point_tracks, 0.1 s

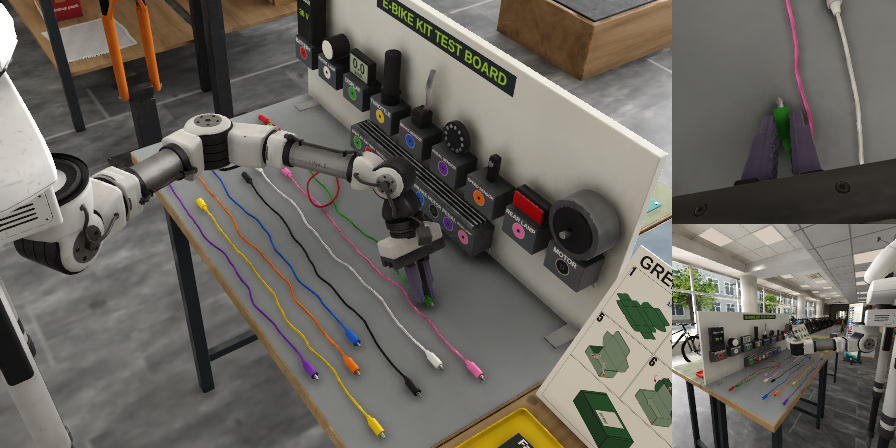R 162 127 1377, 27 93 26, -84 36 -41, 12. Base. Camera 1036, 0 -75 -67
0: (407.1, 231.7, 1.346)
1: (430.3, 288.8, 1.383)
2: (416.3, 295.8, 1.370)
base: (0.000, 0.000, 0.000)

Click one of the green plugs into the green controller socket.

0: (395.3, 213.9, 1.333)
1: (419.3, 270.9, 1.373)
2: (411.5, 276.1, 1.363)
